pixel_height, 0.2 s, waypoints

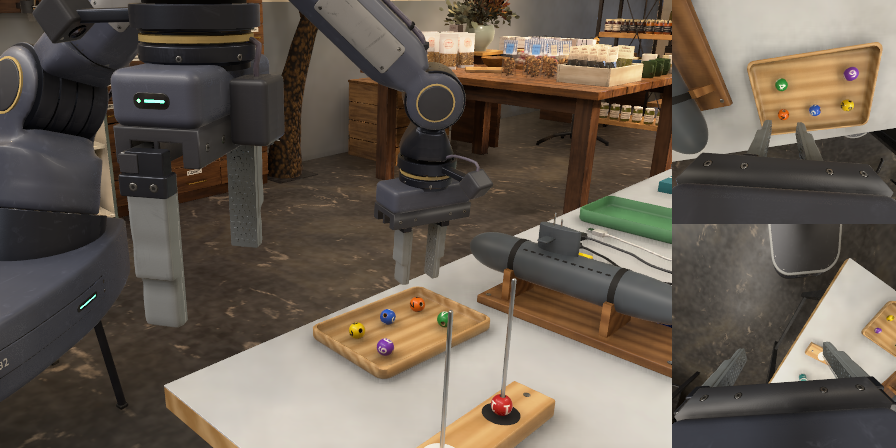R -77 156 376, 0 100 0, 23 0 97, 110. L 104 334 774, -3 100 6, -89 0 -45, 34. Camera 396, 0 33 94, 100 0 0

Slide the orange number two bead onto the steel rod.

R211260240500500500500 L416279047
